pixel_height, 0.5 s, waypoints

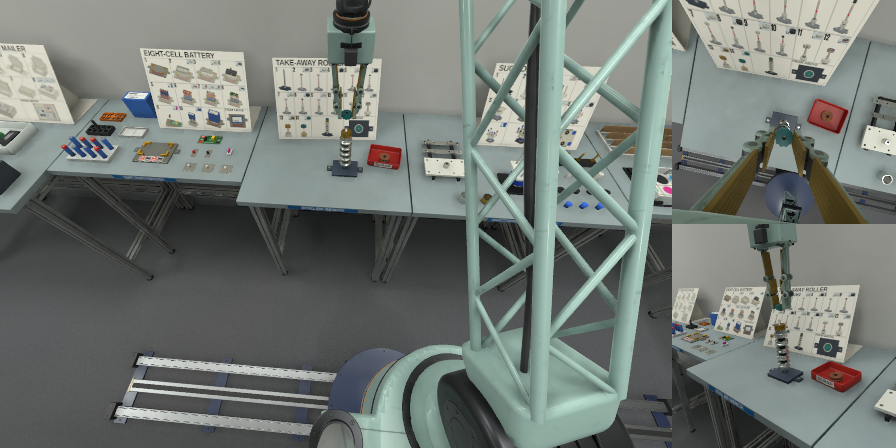R 36 530 772, 0 100 2, 100 0 1, 34. Camera 788, 0 85 53, 100 0 0

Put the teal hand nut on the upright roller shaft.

R346118235497500500490
